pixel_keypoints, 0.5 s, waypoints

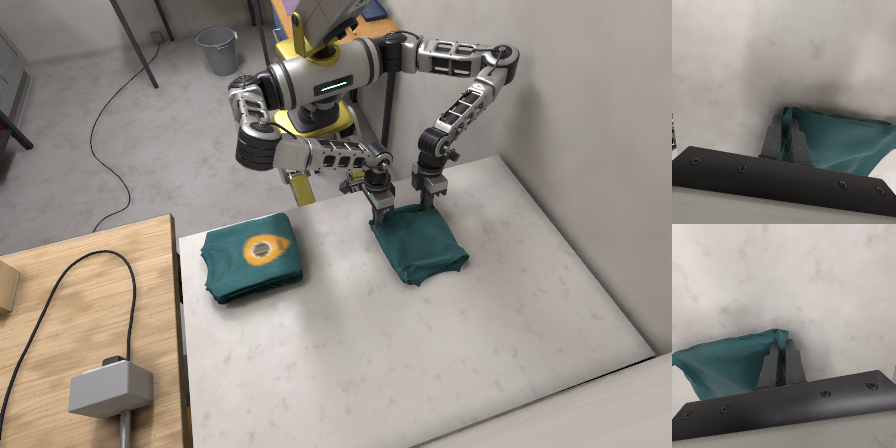R 118 -12 1014, 9 70 71, -32 -65 69, 7. L 259 -56 1039, 8 70 71, 32 65 -68, 9. Base. Camera 856, -3 -56 -83

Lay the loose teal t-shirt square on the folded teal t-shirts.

R541424454543480460541473455 L596401456593457462590451457 B500500500
